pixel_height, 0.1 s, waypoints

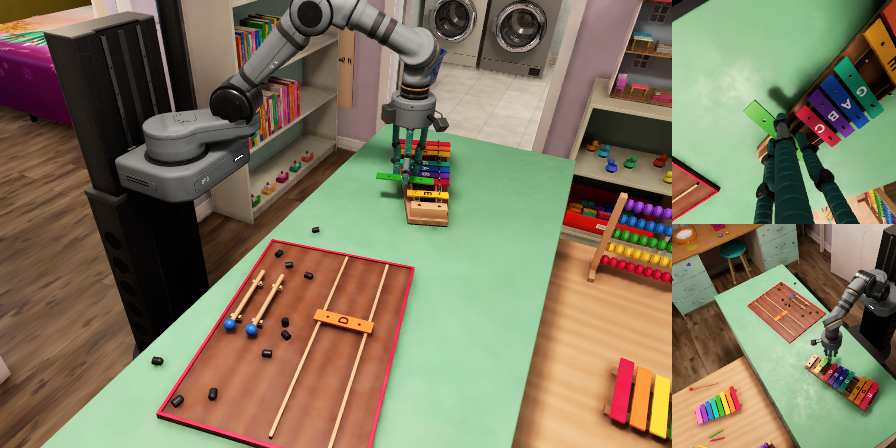R 182 584 1038, 0 100 -1, 17 1 99, 37. Base. Camera 665, 1 58 81, 100 -2 0

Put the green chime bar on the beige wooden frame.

R408163083501494499493 B500501500
